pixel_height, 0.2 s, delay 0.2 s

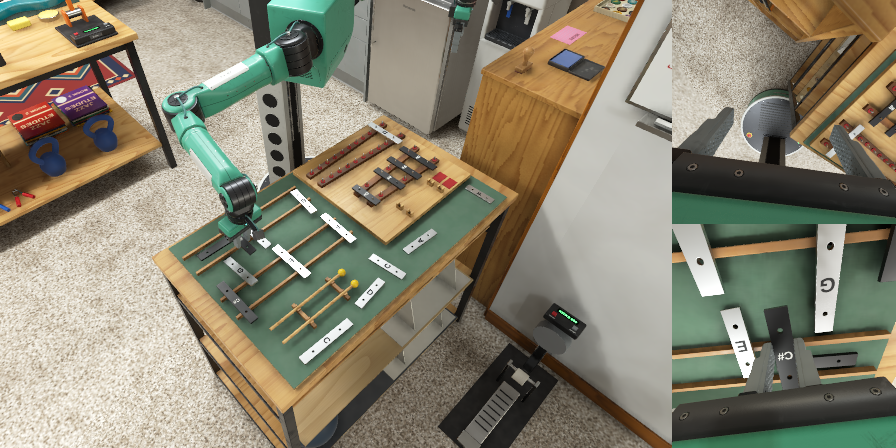R -266 991 795, -13 99 10, -66 -1 -75, 23. L 408 744 1457, 0 100 0, -33 0 -94, 110. Base. Camera 1054, 0 76 65, 100 0 0

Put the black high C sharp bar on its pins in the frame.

R258224097500462498490 L457039309500500500500
